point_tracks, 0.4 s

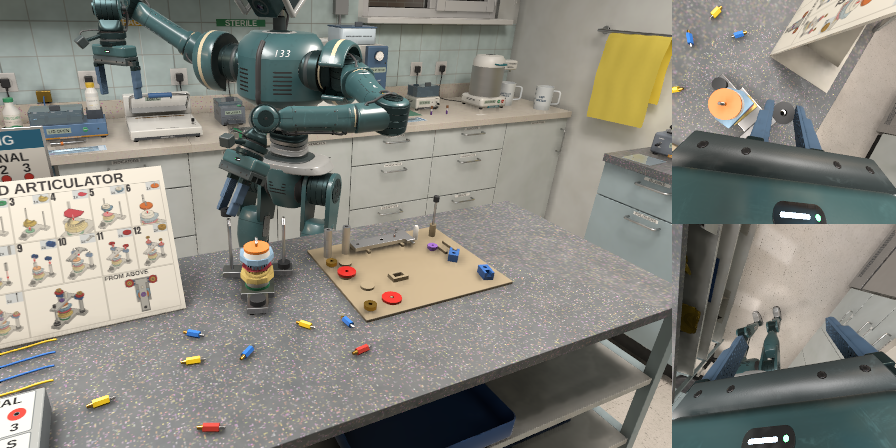R -586 -359 1323, -3 90 43, -92 -19 35, 110. L -237 -35 1061, -39 92 3, -71 -32 63, 28. Base. Camera 600, 3 -90 -43
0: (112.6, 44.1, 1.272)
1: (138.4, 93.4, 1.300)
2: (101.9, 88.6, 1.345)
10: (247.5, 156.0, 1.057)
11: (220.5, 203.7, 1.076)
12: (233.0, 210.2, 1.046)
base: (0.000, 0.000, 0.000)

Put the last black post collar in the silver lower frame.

10: (248.1, 160.4, 1.061)
11: (224.7, 209.7, 1.072)
12: (230.0, 212.5, 1.059)
